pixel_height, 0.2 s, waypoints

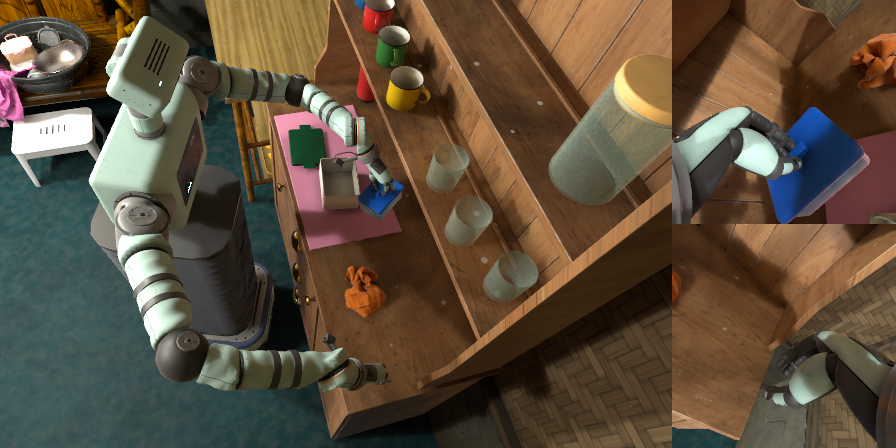R 156 1093 226, 0 100 0, 100 0 9, 25, tips 13 21 104, 18 58 105, 3 58 105. L 210 1064 747, 18 98 4, -74 11 66, 7, tips 13 -27 105, 18 -47 106, 4 -47 106. Base. Camera 1234, 6 86 51, 100 -7 0

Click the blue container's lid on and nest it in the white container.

R367377142500500500501t500499500i500500500m500501500 L376182183498482498493t500486495i499509497m500504498 B500500500
